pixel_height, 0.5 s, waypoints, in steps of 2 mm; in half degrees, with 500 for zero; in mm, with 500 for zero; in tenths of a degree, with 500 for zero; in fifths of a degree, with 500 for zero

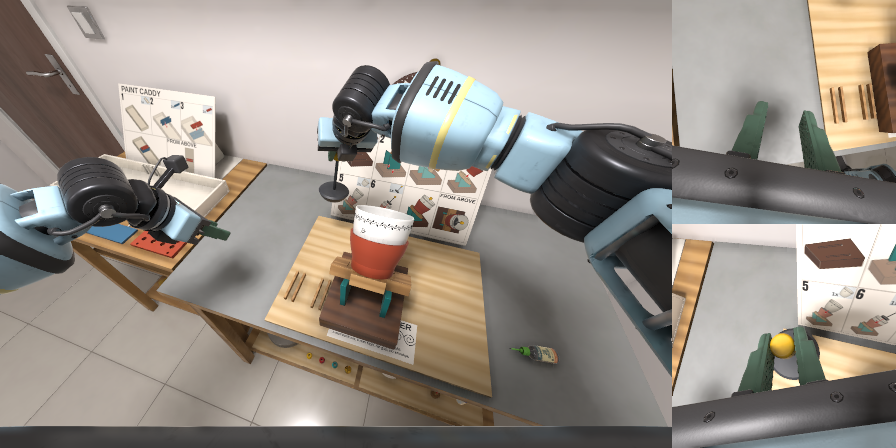R 4 318 517, -17 81 57, 98 11 13, 21. L -249 390 347, 32 85 43, 81 -1 -59, 34. Base. Head 0 47. Camera 1345, 0 73 68, 100 0 0

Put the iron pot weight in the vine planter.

R352131541495453511479 L216229477 B500500500
